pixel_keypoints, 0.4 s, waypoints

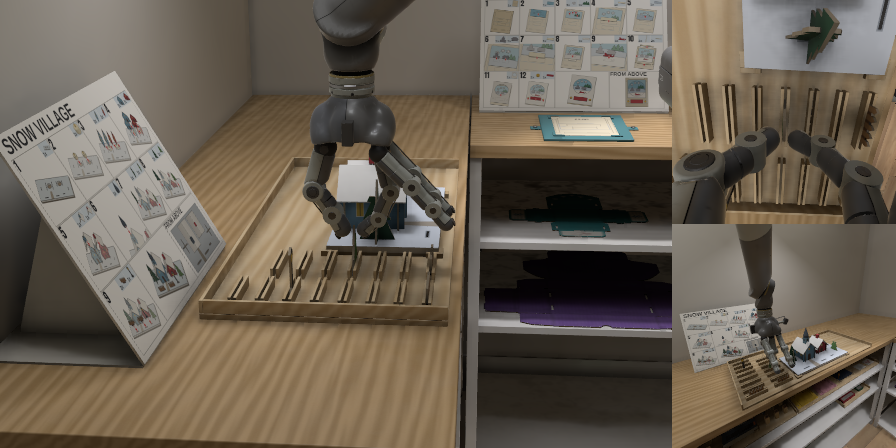R 24 -3 1483, 2 95 31, 99 2 -12, 7, tips 0 -17 176, 30 123 159, 0 14 178, -30 125 157. Base. Camera 531, -2 -95 -31

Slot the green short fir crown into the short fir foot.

R516368501506497501529497500t500500500i500502498m500501500r500500500 B501500500
